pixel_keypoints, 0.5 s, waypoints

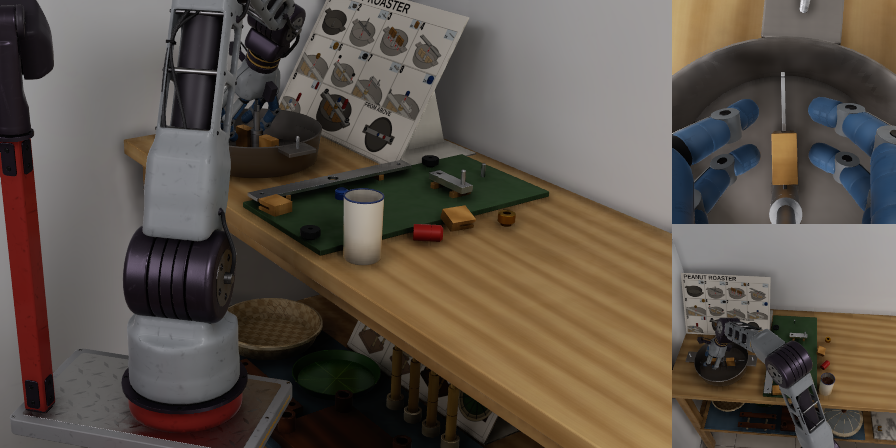R -178 -184 2008, -30 68 67, 76 -26 60, 34, tips 18 -25 147, 18 25 146, -18 26 144, -18 -26 145. Camera 656, 2 -92 -38

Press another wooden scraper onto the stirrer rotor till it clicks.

R421264496394342497414336495t500505500i500496500m500495502r500505501
